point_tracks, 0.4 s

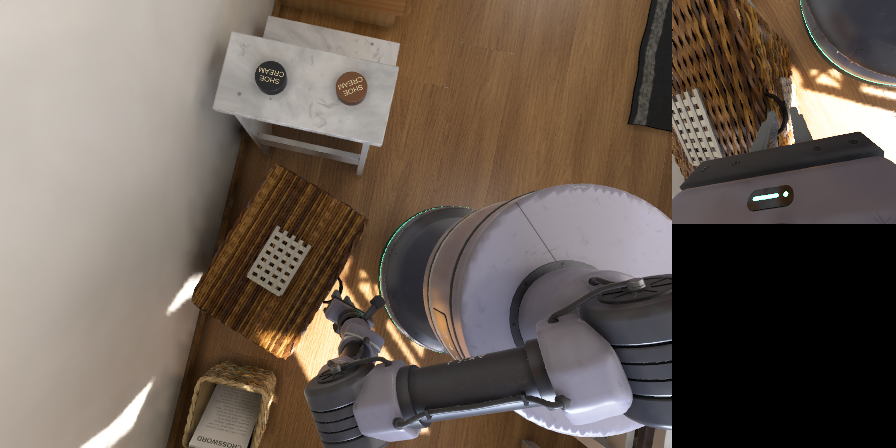R 13 196 1110, -15 -20 97, 83 51 23, 23. Camera 1441, -1 -7 -100
0: (347.8, 315.9, 0.994)
1: (333.0, 293.3, 1.106)
2: (346.5, 300.9, 1.115)

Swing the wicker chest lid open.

0: (345.6, 310.3, 1.024)
1: (330.9, 289.2, 1.135)
2: (344.0, 296.7, 1.145)
